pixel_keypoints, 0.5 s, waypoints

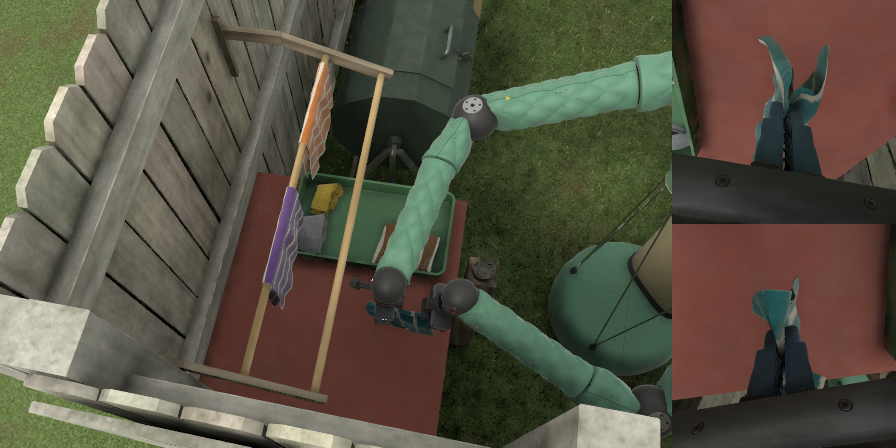R 129 229 1690, 1 40 92, 15 -91 39, 5. L 238 242 1669, -26 33 91, -15 91 -38, 4. Base. Camera 1820, -8 -41 -91

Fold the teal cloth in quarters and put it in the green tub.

R553575510549605508551588510 L610590509591610509591602507 B500500499
